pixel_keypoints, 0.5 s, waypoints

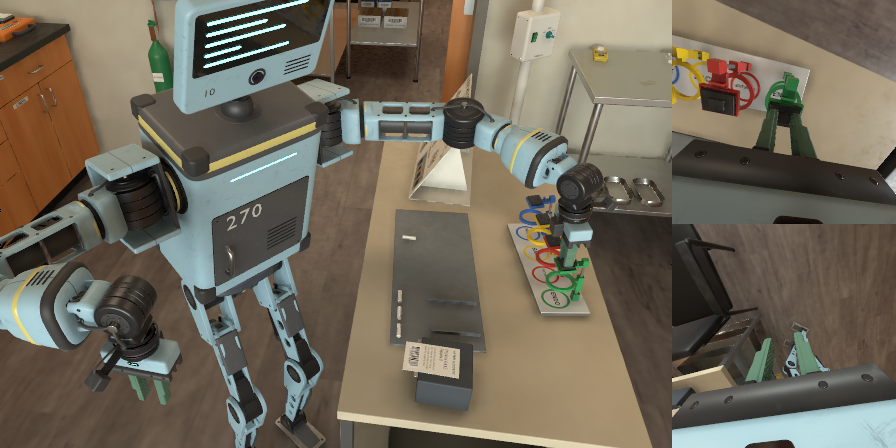R -310 288 927, 0 80 60, -98 -13 17, 29. L 542 79 1280, 12 80 59, -2 60 -80, 19. Base. Camera 992, -1 -80 -60

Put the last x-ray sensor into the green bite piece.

R304681500 L735489502729554507726546496 B500500500
